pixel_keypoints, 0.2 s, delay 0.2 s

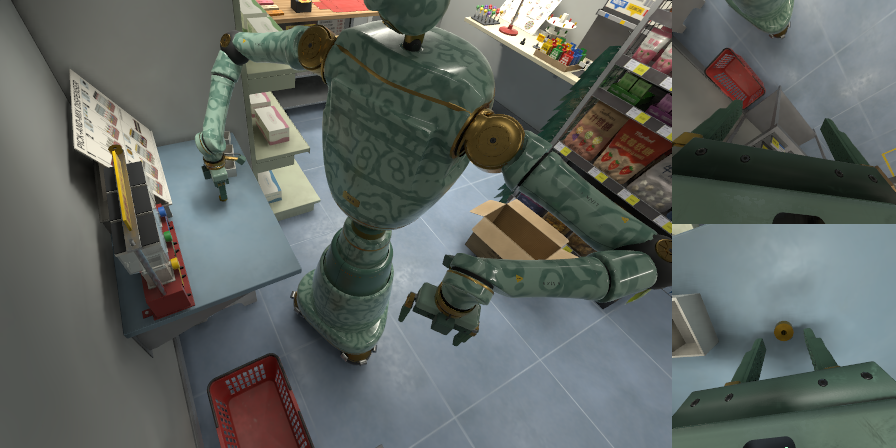R -411 -121 1178, -11 63 77, 45 72 -53, 54. L 199 220 699, -11 63 77, 91 37 -17, 110. Base. Camera 1680, 10 -63 -77

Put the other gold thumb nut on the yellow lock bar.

R382419519384446517389466518 L613615500
